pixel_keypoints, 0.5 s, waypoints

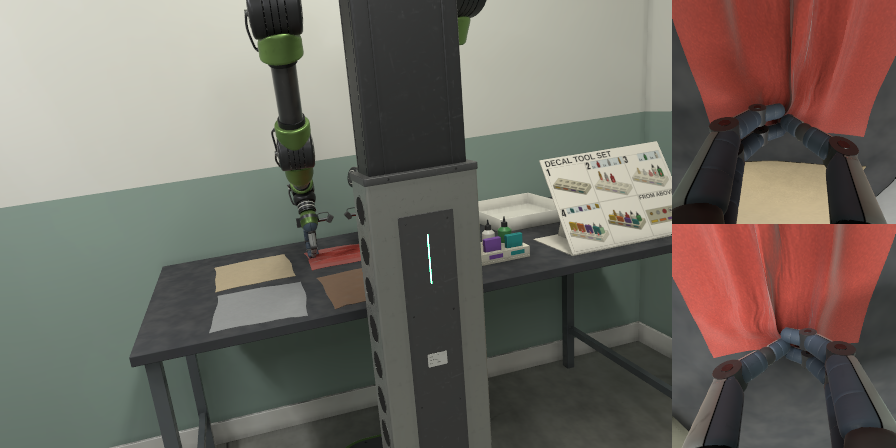R 126 69 1739, 12 96 26, -17 -24 96, 0, tips 0 -2 141, 12 5 144, -12 7 144. L -76 103 1711, 12 96 25, 17 23 -96, 0, tips 0 5 141, 12 -8 144, -12 -4 143. Base. Camera 1331, -12 -96 -25

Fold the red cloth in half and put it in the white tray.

R532469496536520496535518496t500515491i500487493m500484492 L471483496t500483491i500516493m500511494 B500500500
